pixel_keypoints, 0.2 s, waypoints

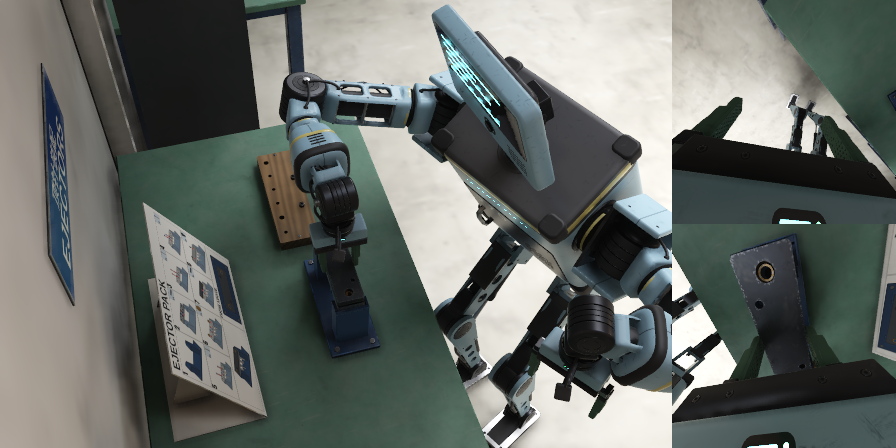R 7 82 1682, 2 64 77, -97 21 -14, 58. L 391 284 1355, 2 63 77, -74 -51 44, 110. Base. Camera 1510, -1 -64 -77

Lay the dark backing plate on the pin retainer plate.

R501503502518552501488561502 L740692500 B500500500
